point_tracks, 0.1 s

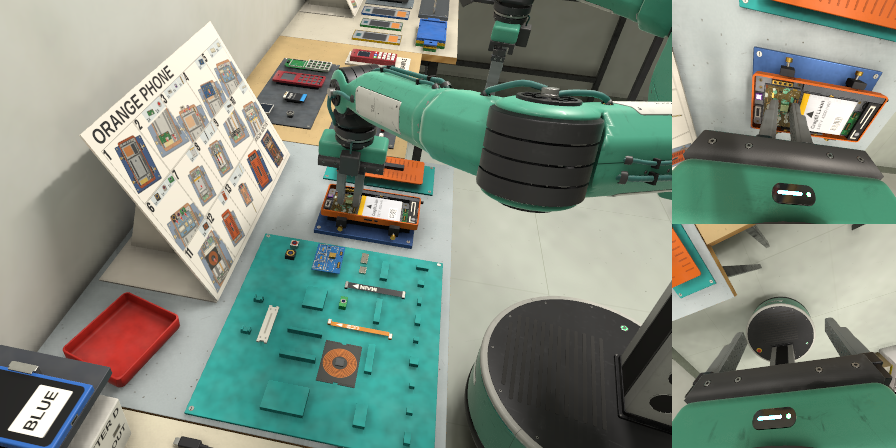R 328 -304 1087, -5 76 64, 34 -59 73, 110. L 23 -48 939, -6 76 64, 98 17 -11, 17. Base. Camera 1406, 6 -76 -64
0: (508.1, 18.3, 1.010)
1: (489.0, 89.7, 1.039)
2: (496.4, 65.4, 1.135)
10: (353.5, 138.3, 0.862)
11: (358.1, 198.0, 0.937)
12: (338.0, 194.7, 0.941)
base: (0.000, 0.000, 0.000)

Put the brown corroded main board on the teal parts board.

0: (508.2, 18.3, 1.010)
1: (489.0, 89.6, 1.040)
2: (496.3, 65.4, 1.135)
10: (353.6, 138.1, 0.862)
11: (358.2, 197.8, 0.937)
12: (338.1, 194.5, 0.941)
